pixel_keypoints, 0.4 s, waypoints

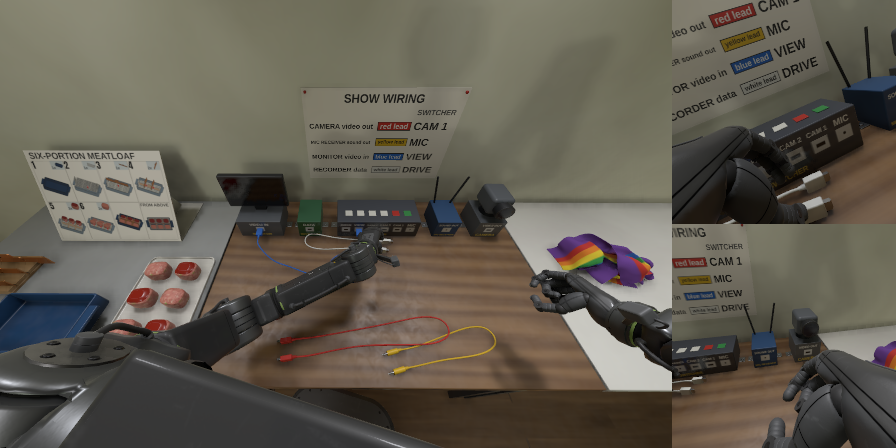R 389 137 450, -58 27 76, 48 -64 60, 10, tips 15 23 91, 15 56 92, 5 36 62, -8 34 55, -18 33 50. L 138 63 705, 41 36 84, -2 92 -39, 27, tips 13 -20 104, 20 -59 105, 6 -59 105, -8 -34 55, -18 -33 50. Base. Camera 637, 0 -65 -76

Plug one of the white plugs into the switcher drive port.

R784595501691611496691589504i500500500m500500500r500500500l500500500 L532519571542549556542525559t499500500i500500500m499500499r500500500l500500500 B500500500
